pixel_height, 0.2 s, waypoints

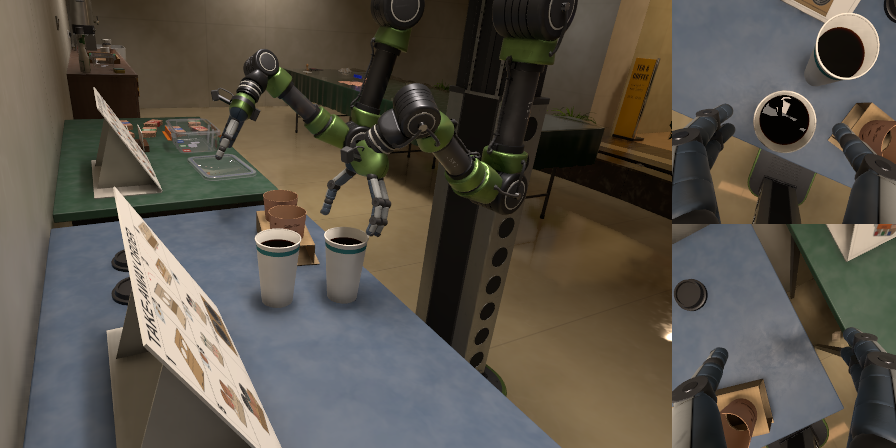R -279 318 1211, -42 91 -4, -9 0 100, 126, tips 0 -72 146, 12 72 146, -12 71 146. L 49 342 833, -23 94 -25, -73 0 69, 109, tips 0 64 145, 12 -63 147, -12 -62 147. Base. Camera 520, 3 39 92, 100 -6 0

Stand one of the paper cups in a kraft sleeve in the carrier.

R223146202t500499500i500500500m500500500 L347224162500500500501t500500500i500500500m500500500 B500500500
